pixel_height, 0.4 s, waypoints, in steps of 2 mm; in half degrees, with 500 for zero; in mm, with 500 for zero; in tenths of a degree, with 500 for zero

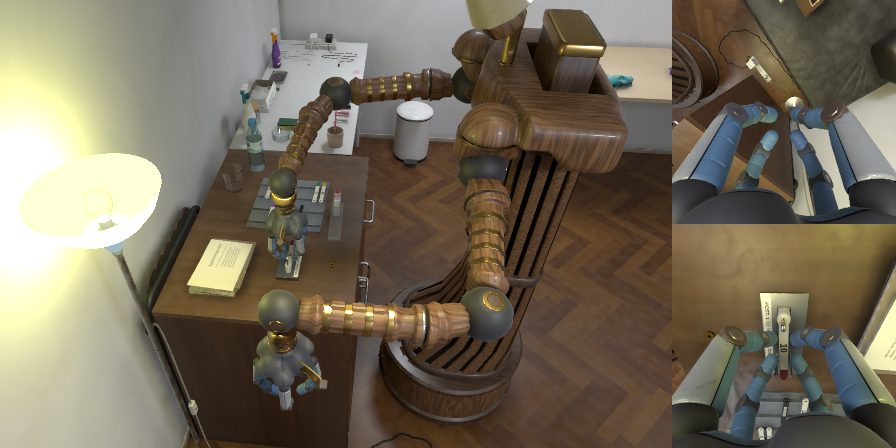R -153 1161 1160, 1 100 0, -65 1 76, 33, tips 0 -27 179, 26 0 179, 0 26 179, -26 0 179. L -109 1044 601, 0 100 0, 3 0 -100, 33, tips 0 26 179, 26 0 179, 0 -26 178, -27 0 179. Base. Camera 2062, 0 67 74, 100 0 0

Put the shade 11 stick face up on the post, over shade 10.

R288249455500500500502t500499500i502500500m500501500r498500500 L288388509500500500501t500500500i500500500m500500500r500500500 B500500500
